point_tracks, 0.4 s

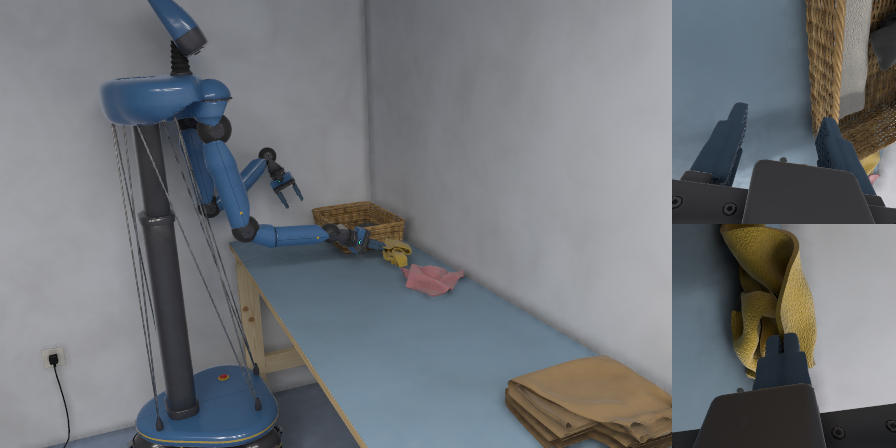R 175 85 2298, 88 22 41, 30 -94 -13, 3. L -181 -96 2540, 48 84 24, 88 -46 -13, 61. Base. Camera 788, -5 -96 -28
0: (353.2, 238.3, 2.248)
1: (379.3, 247.6, 2.299)
2: (381.1, 242.1, 2.296)
10: (278.8, 176.5, 2.511)
11: (301.0, 196.2, 2.534)
12: (284.7, 205.0, 2.545)
base: (0.000, 0.000, 0.000)

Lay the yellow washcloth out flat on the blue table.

0: (351.9, 226.7, 2.233)
1: (377.4, 237.9, 2.284)
2: (379.3, 233.0, 2.282)
10: (278.7, 176.4, 2.510)
11: (301.0, 196.2, 2.534)
12: (284.6, 204.9, 2.545)
